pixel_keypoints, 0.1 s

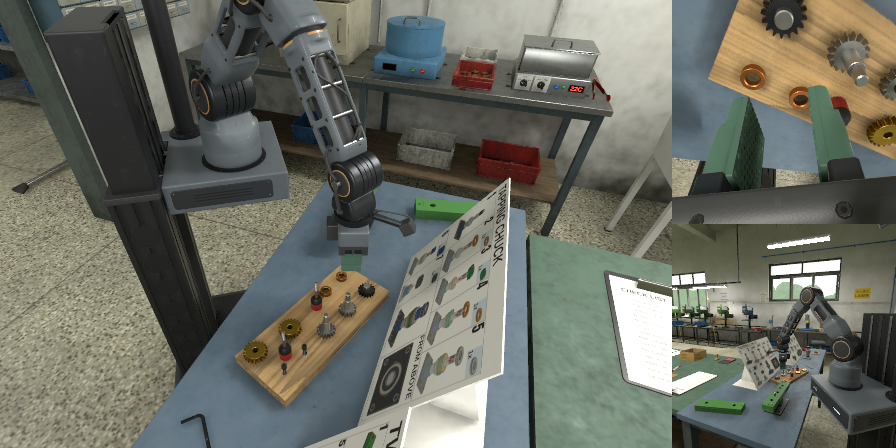R 29 66 759, -2 78 63, 1 63 -78, 32. Base. Camera 645, 1 -78 -63

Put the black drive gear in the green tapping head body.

R515481506513539505514566506 B500500500
